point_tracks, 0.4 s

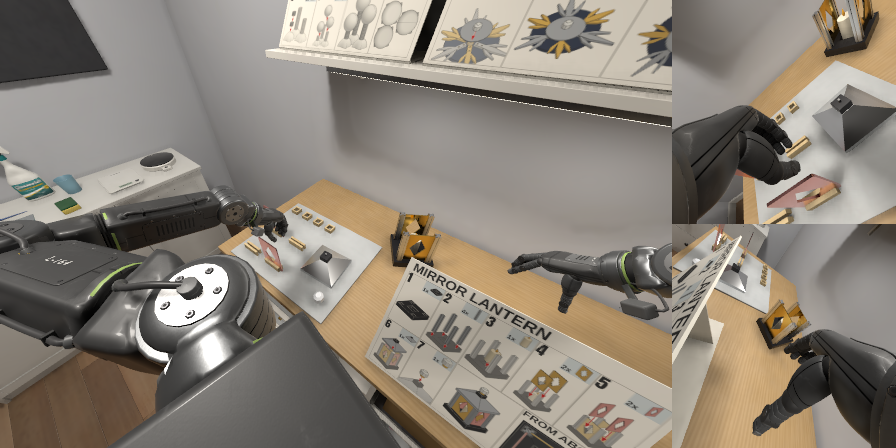R 414 131 461, 0 73 69, -45 -61 65, 81, tips 13 -10 103, 18 89 104, 3 90 105, -11 90 102, -24 88 86. L -173 35 671, 1 72 69, -58 57 -58, 18, tips 13 -24 104, 17 -54 105, 3 -54 105, -10 -55 102, -23 -57 92. Base. Head 52 44. Camera 655, 0 -72 -69
0: (579.6, 249.0, 0.379)
1: (562.8, 307.6, 0.429)
2: (512.3, 268.4, 0.494)
3: (0.013, -0.010, 0.103)
4: (0.018, 0.089, 0.104)
5: (0.003, 0.090, 0.105)
6: (-0.011, 0.090, 0.102)
7: (-0.024, 0.088, 0.086)
10: (268.6, 203.4, 0.588)
11: (272.5, 238.5, 0.660)
12: (281.7, 231.1, 0.681)
13: (0.013, -0.024, 0.104)
14: (0.017, -0.054, 0.105)
15: (0.003, -0.054, 0.105)
16: (-0.010, -0.055, 0.102)
17: (-0.023, -0.057, 0.092)
base: (0.000, 0.000, 0.000)
head: (0.900, 0.760)

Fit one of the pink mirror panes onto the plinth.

0: (579.3, 248.8, 0.379)
1: (562.7, 307.4, 0.429)
2: (512.2, 268.3, 0.495)
10: (257.5, 207.6, 0.597)
11: (262.1, 241.7, 0.669)
12: (271.8, 234.4, 0.691)
